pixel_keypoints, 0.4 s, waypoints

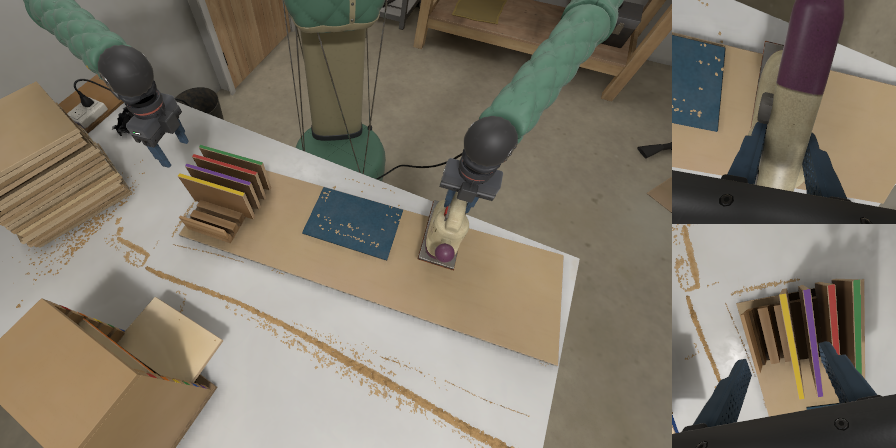R -384 -175 813, 2 51 86, 30 -82 49, 68. L 282 -46 795, 3 49 87, 94 29 -20, 34. Base. Camera 1669, -3 -49 -87

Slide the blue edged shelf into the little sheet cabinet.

R313327499328407503348366500 L637420495631472497611464495 B500500500
